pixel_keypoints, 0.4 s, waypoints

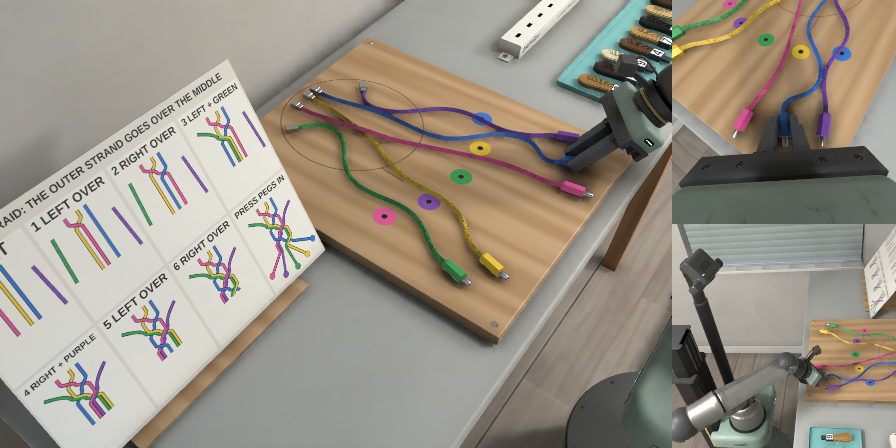R 371 -103 1069, -65 50 57, 0 -75 66, 17. Camera 751, 0 -66 -75

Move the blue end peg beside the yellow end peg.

R819273416746359431743346422
